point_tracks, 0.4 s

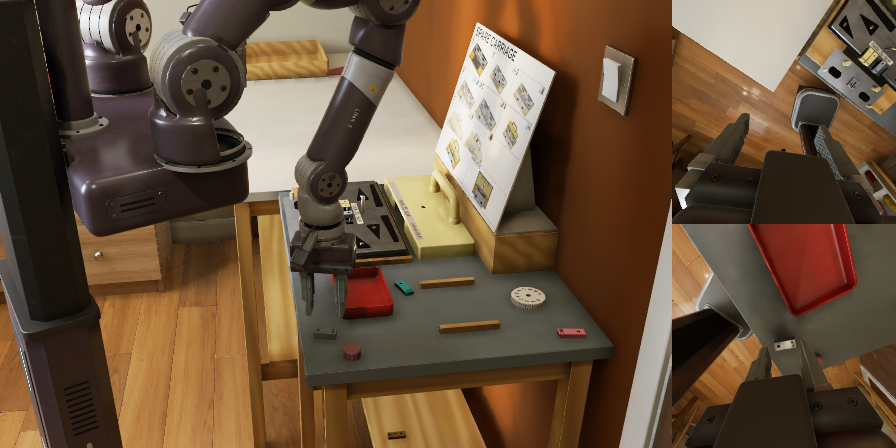R -18 130 1160, 2 89 45, 99 5 -14, 40. L -227 -313 1551, 1 90 44, 52 37 -77, 94. Base. Camera 688, -1 -90 -45
0: (321.9, 238.1, 1.106)
1: (305.3, 303.7, 1.164)
2: (342.7, 306.1, 1.156)
10: (223.9, 18.6, 1.498)
11: (239.5, 82.1, 1.507)
12: (217.8, 70.4, 1.595)
base: (0.000, 0.000, 0.000)

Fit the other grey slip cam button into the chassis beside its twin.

0: (322.5, 249.7, 1.115)
1: (305.3, 314.1, 1.173)
2: (344.1, 316.7, 1.164)
10: (223.8, 18.5, 1.498)
11: (239.5, 82.1, 1.507)
12: (217.8, 70.4, 1.595)
